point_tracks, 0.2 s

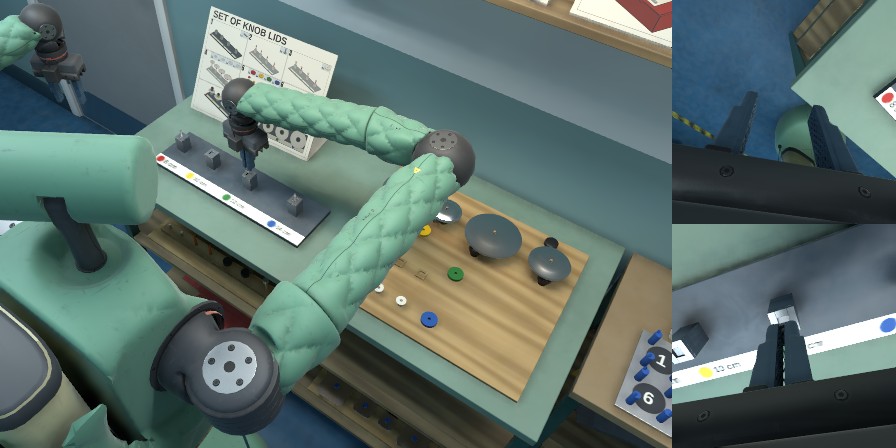R -223 -154 1446, -4 63 77, 77 51 -38, 4. L -679 -324 1451, -4 64 77, 99 11 -4, 48. Base. Camera 1124, 4 -64 -77
0: (243.6, 126.7, 1.354)
1: (244.4, 160.5, 1.451)
2: (251.1, 164.9, 1.442)
10: (53.6, 56.0, 1.358)
11: (82.7, 97.8, 1.449)
12: (56.7, 95.2, 1.452)
base: (0.000, 0.000, 0.000)

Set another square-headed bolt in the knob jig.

0: (243.7, 128.2, 1.356)
1: (245.0, 162.2, 1.453)
2: (250.6, 165.8, 1.445)
